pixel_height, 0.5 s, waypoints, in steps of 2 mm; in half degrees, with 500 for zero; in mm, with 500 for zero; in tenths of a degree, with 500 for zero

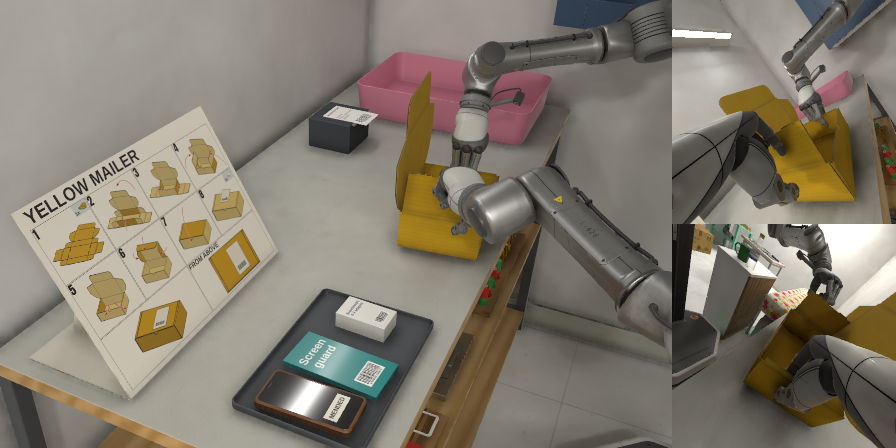R 295 685 1316, -3 100 -6, -31 -7 -95, 0, tips 18 45 134, 17 67 134, 7 50 66, -11 47 60. L 221 620 1068, -10 86 51, 16 52 -84, 28, tips 14 -20 134, 16 -81 135, 7 -47 80, -11 -43 71. Base. Camera 1512, 1 52 86, 100 -2 0

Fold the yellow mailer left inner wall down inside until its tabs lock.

R468183410500500499500t499514495i501494498m500499502r500500500 L451212435501528500499t501500500i500500500m500499499r500500499 B500500500
